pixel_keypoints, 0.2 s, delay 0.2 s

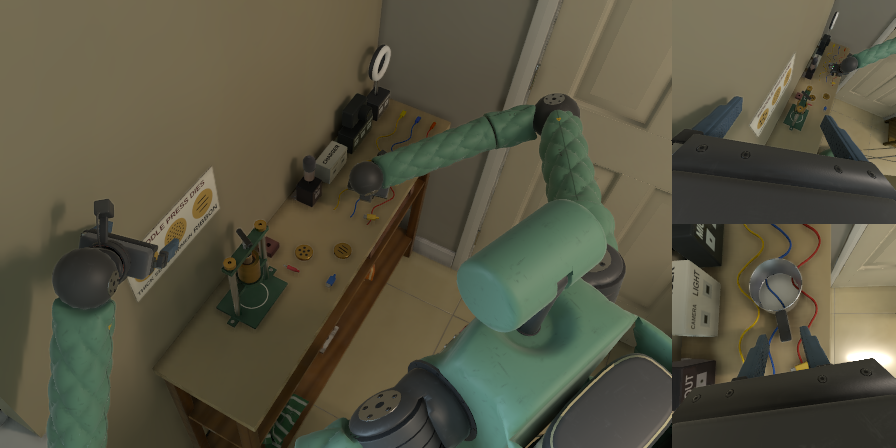R 103 -98 1841, 12 10 99, 96 25 -14, 44. L -342 23 1107, 8 -26 96, 97 25 -1, 110. Camera 1467, 3 -60 -80

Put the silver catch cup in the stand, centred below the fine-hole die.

R532442520525447519546455519 L276550500341532500269504500
